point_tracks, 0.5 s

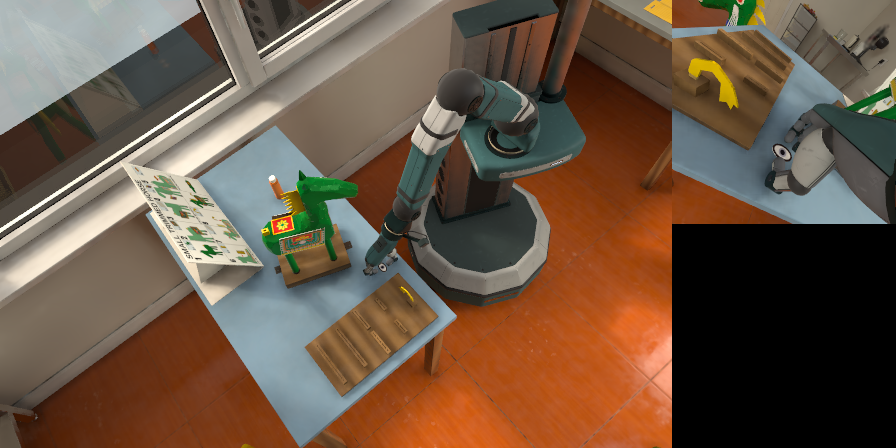R 136 130 1500, 18 52 83, -85 50 -13, 17, tips 17 25 106, 17 69 107, 7 44 74. Base. Camera 2108, -14 -46 -88
0: (376.7, 247.7, 1.399)
1: (386.5, 264.1, 1.502)
2: (376.0, 270.5, 1.497)
3: (0.017, 0.025, 0.106)
4: (0.017, 0.069, 0.107)
5: (0.007, 0.044, 0.074)
base: (0.000, 0.000, 0.000)

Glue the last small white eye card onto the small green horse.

0: (376.7, 248.0, 1.401)
1: (385.5, 265.0, 1.503)
2: (377.1, 270.2, 1.499)
3: (0.017, 0.031, 0.105)
4: (0.018, 0.064, 0.107)
5: (0.007, 0.044, 0.071)
